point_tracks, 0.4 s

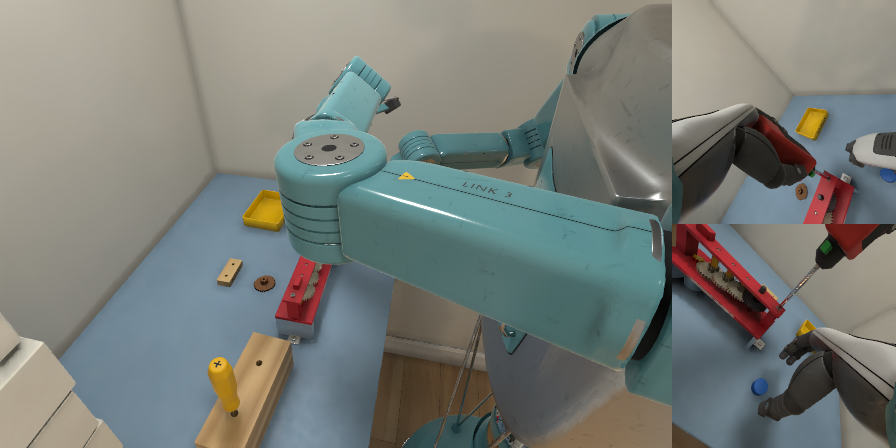R 58 8 910, 0 77 63, -98 -13 16, 70, tips 15 4 125, 24 89 125, 7 89 125. L -37 -103 757, -3 74 67, 73 47 -49, 35, tips 19 -17 124, 22 -69 126, 5 -66 125. Base. Camera 657, 0 -77 -63
0: (362.6, 182.5, 0.834)
1: (380.2, 229.2, 0.903)
2: (341.1, 224.0, 0.918)
3: (0.015, 0.004, 0.125)
4: (0.024, 0.089, 0.125)
5: (0.007, 0.089, 0.125)
10: (314.8, 109.7, 0.677)
11: (325.8, 174.6, 0.743)
12: (305.2, 162.7, 0.771)
13: (0.019, -0.017, 0.124)
14: (0.022, -0.069, 0.126)
15: (0.005, -0.066, 0.125)
base: (0.000, 0.000, 0.000)

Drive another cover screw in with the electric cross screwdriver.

0: (362.8, 182.4, 0.834)
1: (380.5, 229.1, 0.903)
2: (341.2, 223.9, 0.917)
10: (315.6, 106.3, 0.674)
11: (324.9, 169.2, 0.747)
12: (306.8, 162.6, 0.761)
13: (0.013, -0.050, 0.115)
14: (0.021, -0.048, 0.119)
15: (0.005, -0.049, 0.117)
